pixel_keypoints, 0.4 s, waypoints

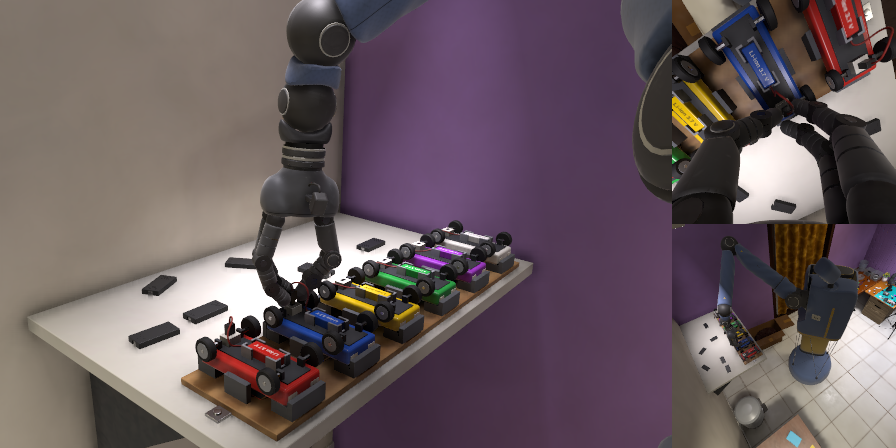R -62 93 835, -9 97 22, -95 -1 -32, 3, tips 0 -13 176, 15 18 179, -15 6 175. Base. Camera 1231, 3 -95 -31

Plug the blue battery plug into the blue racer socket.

R463474500466594501447595499t500494501i500500500m500503500 B500500500
